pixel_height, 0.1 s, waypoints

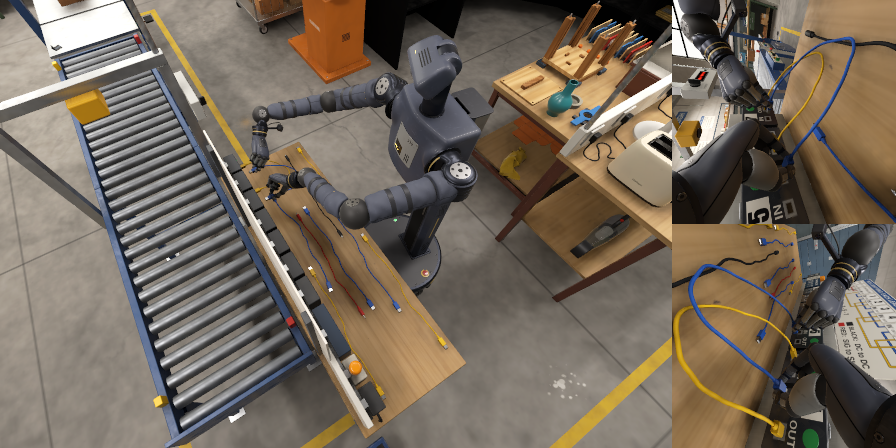R -372 1133 926, -52 77 -37, 50 -7 -86, 2, tips 15 35 124, 16 59 126, 7 45 63, -10 43 56, -22 42 51. L -282 1134 782, -57 75 -34, 53 3 -84, 2, tips 15 -36 124, 15 -61 126, 7 -45 63, -10 -43 56, -22 -41 51. Base. Camera 1227, -2 87 49, 100 2 0

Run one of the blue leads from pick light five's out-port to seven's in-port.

R252168093501500501498t500507498i501493498m500500501r500500500l501500501 L269196092500500500498t501491498i502510498m500501501r501501501l501501501 B500500500
